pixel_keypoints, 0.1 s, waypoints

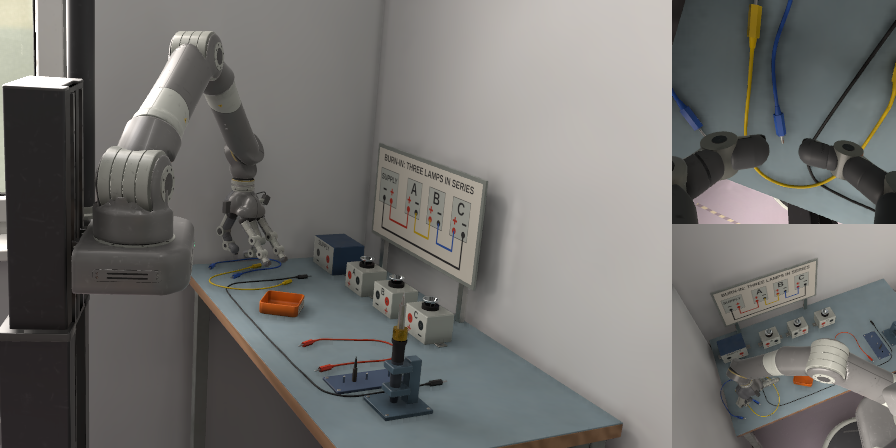R -253 80 2152, -6 97 23, 77 19 -61, 23, tips 0 -24 158, 30 125 157, 0 22 160, -30 125 157. Camera 1487, 7 -97 -24

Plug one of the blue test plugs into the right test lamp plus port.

R406483501t500500500i500501499m500500500r500501499
